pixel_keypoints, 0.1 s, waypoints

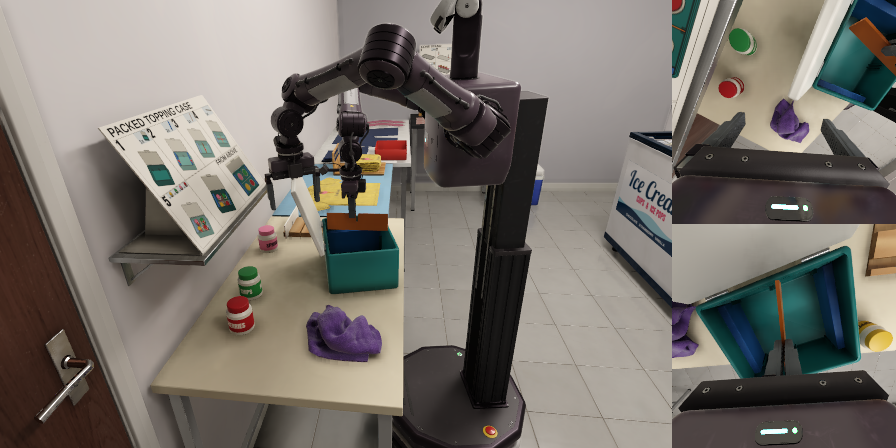R 53 -34 1292, 5 90 43, 17 -43 89, 3. L -108 -62 1066, 5 90 43, 94 -20 29, 110. Base. Camera 736, -5 -90 -43

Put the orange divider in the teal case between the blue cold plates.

R514444511516497514516495507 L454399500482458499435471500 B500500500
